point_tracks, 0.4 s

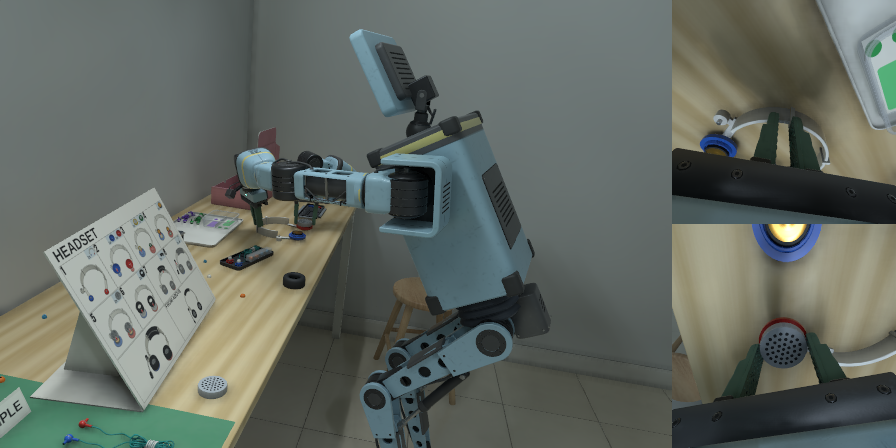R -109 -12 1840, -10 95 30, -99 -7 -12, 52. L -259 -6 1741, 10 90 43, -54 -31 78, 14. Base. Camera 586, 10 -95 -30
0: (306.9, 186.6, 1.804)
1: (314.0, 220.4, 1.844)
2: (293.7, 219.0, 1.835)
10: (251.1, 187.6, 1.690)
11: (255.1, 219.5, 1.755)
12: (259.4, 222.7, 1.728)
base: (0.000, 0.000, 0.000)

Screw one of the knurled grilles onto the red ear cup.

0: (306.9, 187.7, 1.807)
1: (309.2, 223.3, 1.822)
2: (298.0, 218.4, 1.862)
10: (251.0, 189.7, 1.692)
11: (255.2, 221.6, 1.756)
12: (259.5, 224.7, 1.730)
